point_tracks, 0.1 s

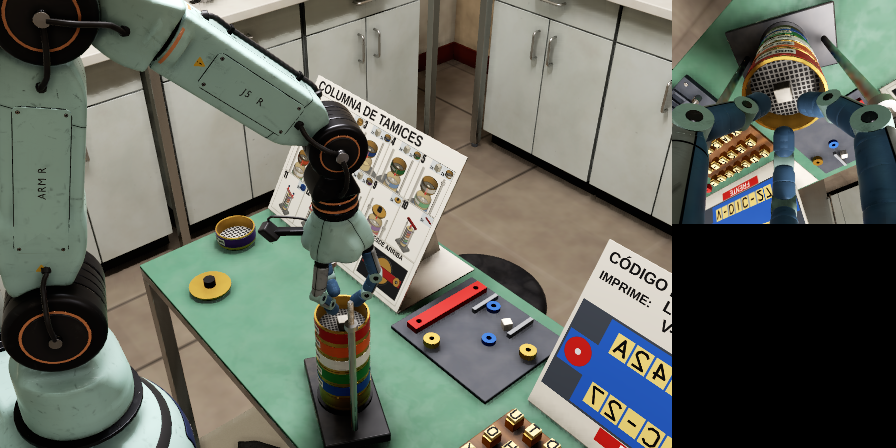R 6 102 1049, 5 81 59, 54 -51 67, 24, tips 0 -20 146, 17 10 147, -18 10 147. Base. Camera 922, -4 -80 -59
0: (335.7, 226.4, 0.979)
1: (330.9, 305.2, 1.034)
2: (348.0, 286.7, 1.064)
3: (0.000, -0.020, 0.146)
4: (0.017, 0.010, 0.147)
5: (-0.018, 0.010, 0.147)
base: (0.000, 0.000, 0.000)

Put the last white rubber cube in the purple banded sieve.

0: (348.8, 226.1, 0.978)
1: (342.4, 306.0, 1.032)
2: (360.9, 285.3, 1.065)
3: (0.000, -0.023, 0.146)
4: (0.020, 0.011, 0.147)
5: (-0.020, 0.011, 0.147)
